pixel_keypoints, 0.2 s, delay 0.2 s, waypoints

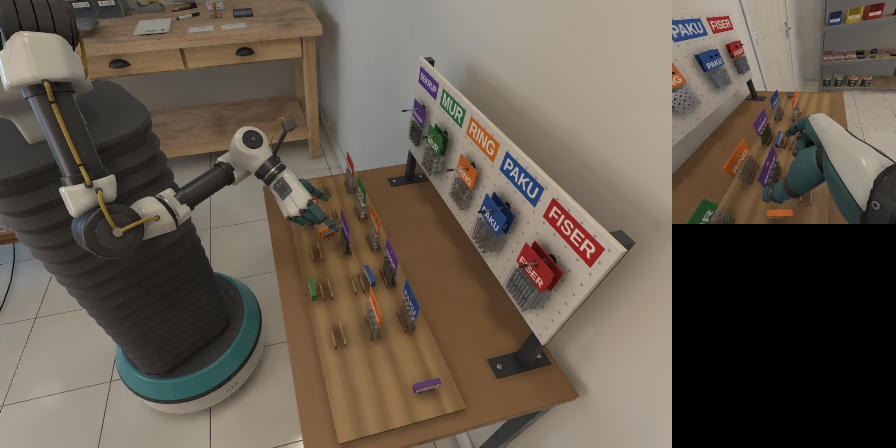R -16 -28 819, 70 37 61, 24 69 -69, 60, tips 15 -4 124, 15 97 126, 6 44 74, -10 40 66, -21 39 60. Base. Camera 716, -1 -70 -71

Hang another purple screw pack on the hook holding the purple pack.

R454452512490467514499505509t500500500i500501500m500500500r500500500l500500500 B500500500
